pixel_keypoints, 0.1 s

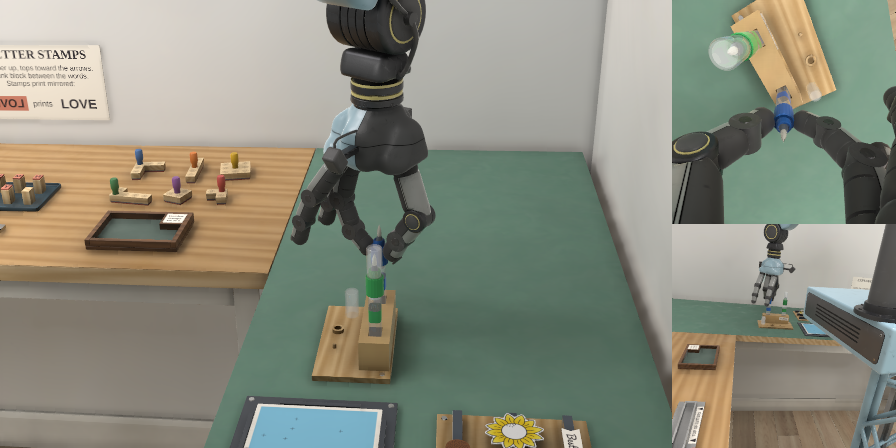R 52 21 1113, 3 90 43, -81 -23 54, 15, tips 0 -21 175, 30 98 175, 0 18 178, -30 101 173. Camera 630, -3 -90 -43

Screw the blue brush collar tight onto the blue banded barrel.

R540387501546530502538521499t500508497i500496502m500486495r500494503
